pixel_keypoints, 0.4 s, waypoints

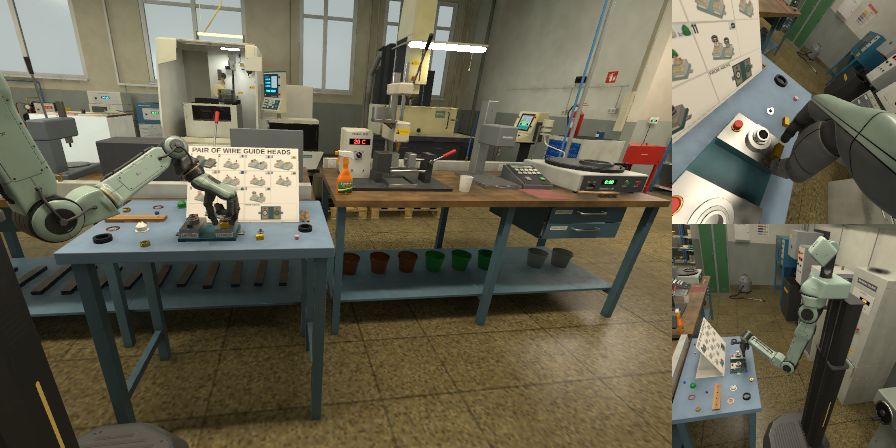R -372 -12 1050, -5 93 37, 99 -1 15, 19, tips 19 29 149, 20 83 150, 8 52 89, -14 48 79. Base. Camera 1320, 5 -93 -37

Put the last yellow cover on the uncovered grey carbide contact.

R391428491390481491399481491t500500500i500500500m500500501r500500500 B500500500
